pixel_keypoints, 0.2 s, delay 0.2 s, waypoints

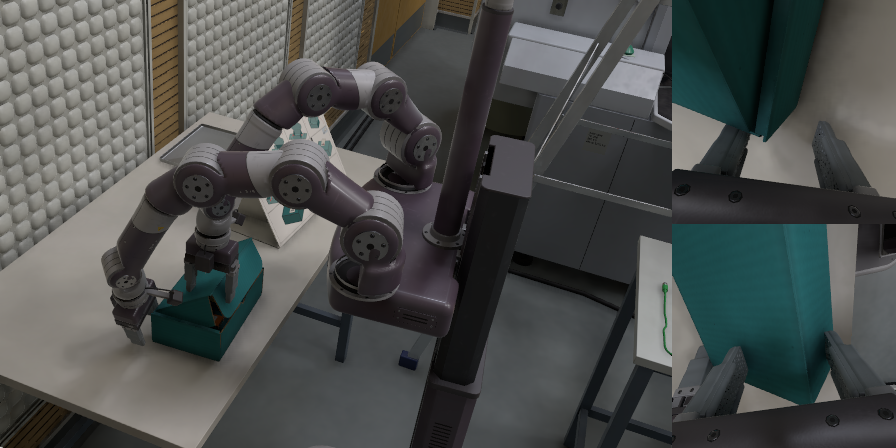R -258 135 1522, -12 82 56, 95 26 -17, 76. L -402 214 1553, -1 60 80, -29 76 -57, 60. Base. Camera 1125, 11 -83 -55

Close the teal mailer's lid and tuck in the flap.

R374538509352596508391615509 L298606500300676499318624501 B500500500
